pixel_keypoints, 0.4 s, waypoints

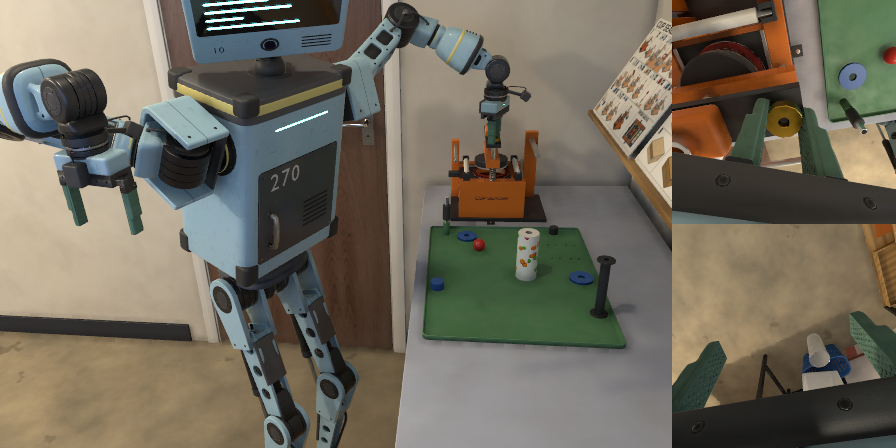R -374 -4 990, 8 90 43, 91 11 -40, 110. L 477 -258 1825, 6 90 42, -56 38 -73, 27. Base. Camera 1627, -7 -90 -43

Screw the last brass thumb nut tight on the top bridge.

R254391500242488499303502501 L658313500651373505661369494 B500500500
